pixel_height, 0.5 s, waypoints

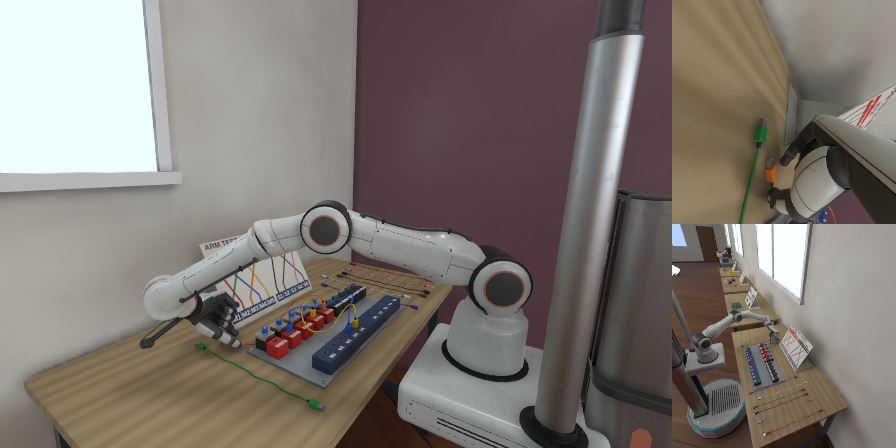R -296 513 865, 61 75 26, -38 0 92, 24, tips 21 35 177, 21 99 178, 9 62 105, -14 57 94, -31 56 85. Base. Camera 533, 0 19 98, 100 -2 0

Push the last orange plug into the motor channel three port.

R227339019500500500486t500510500i500491500m500500500r500500500l500500500 B500500500
